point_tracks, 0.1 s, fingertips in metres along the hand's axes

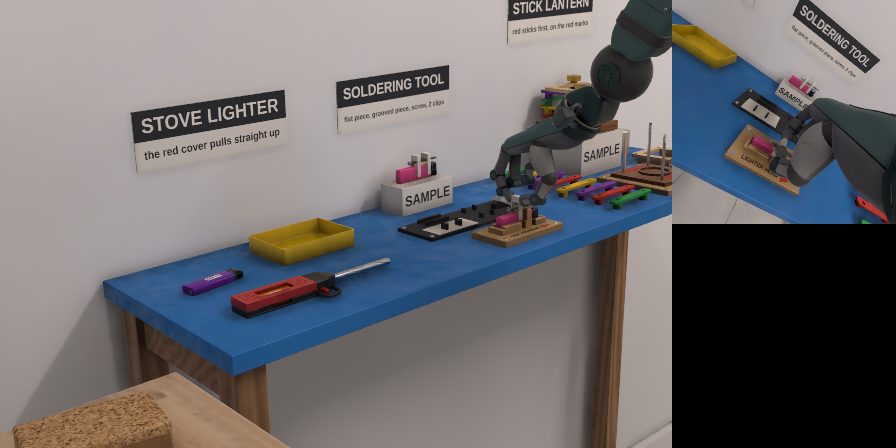R 256 -26 1258, -14 96 24, -58 -28 76, 4, tips 18 33 106, 19 59 108, 6 45 63. Base. Camera 391, -4 -96 -29
0: (532.2, 120.9, 1.229)
1: (521.9, 206.9, 1.249)
2: (509.5, 202.4, 1.267)
3 thumb: (0.018, 0.033, 0.106)
4 index: (0.019, 0.059, 0.108)
5 middle: (0.006, 0.045, 0.063)
base: (0.000, 0.000, 0.000)

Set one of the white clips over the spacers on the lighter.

0: (531.7, 123.5, 1.230)
1: (520.3, 208.9, 1.252)
2: (509.9, 205.2, 1.267)
3 thumb: (0.018, 0.037, 0.104)
4 index: (0.020, 0.053, 0.105)
